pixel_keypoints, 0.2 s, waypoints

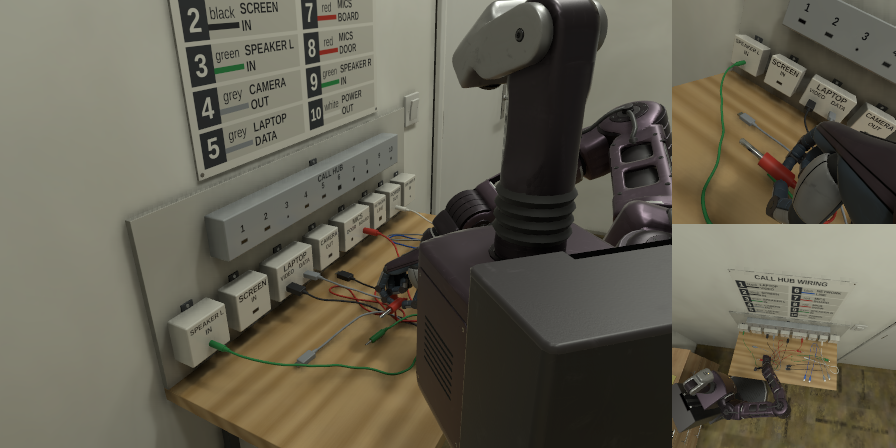R 106 144 863, -10 98 15, -87 -16 46, 4, tips 14 27 90, 15 50 92, 5 38 52, -8 35 47, -18 35 43. Base. Camera 1422, -5 -92 -40

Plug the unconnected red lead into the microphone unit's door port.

R569521508565624509555620507t502508497i502490495m500500500r499501499l500500501 B500500500
